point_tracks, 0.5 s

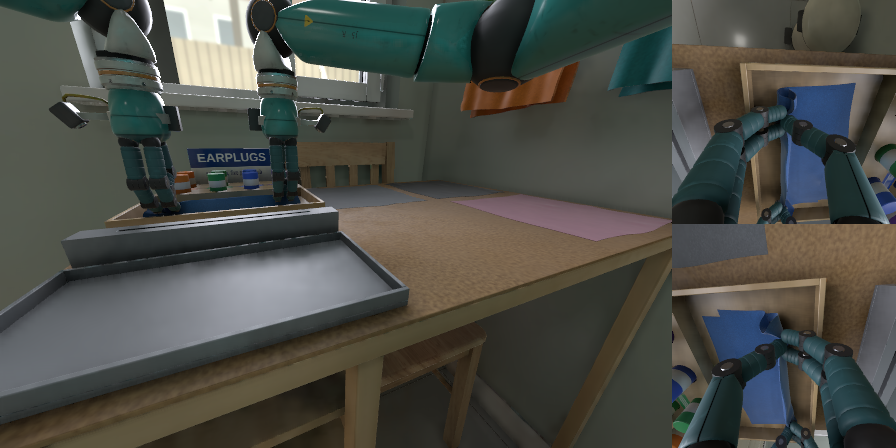R -94 -56 401, -3 92 39, 34 38 -86, 0, tips 0 -5 143, 12 5 145, -12 5 145. L -259 -33 341, -3 92 39, -35 -37 86, 0, tips 0 5 143, 12 -5 145, -12 -6 145. Base. Head -19 19. Camera 123, 0 -95 -32
0: (278.3, 117.6, 0.354)
1: (281.8, 190.3, 0.409)
2: (283.4, 193.1, 0.392)
3: (0.000, -0.005, 0.143)
4: (0.012, 0.005, 0.145)
5: (-0.012, 0.005, 0.145)
10: (140.6, 113.9, 0.294)
11: (166.7, 199.6, 0.349)
12: (162.7, 203.4, 0.332)
13: (0.000, 0.005, 0.143)
14: (0.012, -0.005, 0.145)
15: (-0.012, -0.006, 0.145)
base: (0.000, 0.000, 0.000)
head: (-0.329, 0.331)

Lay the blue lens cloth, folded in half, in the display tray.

0: (279.0, 119.0, 0.354)
1: (282.3, 191.5, 0.409)
2: (283.9, 194.4, 0.392)
3: (0.000, -0.010, 0.143)
4: (0.012, 0.010, 0.145)
5: (-0.012, 0.010, 0.145)
10: (140.0, 115.5, 0.294)
11: (166.6, 201.1, 0.349)
12: (162.5, 205.0, 0.331)
13: (0.000, 0.010, 0.143)
14: (0.012, -0.010, 0.145)
15: (-0.012, -0.010, 0.145)
head: (-0.327, 0.331)
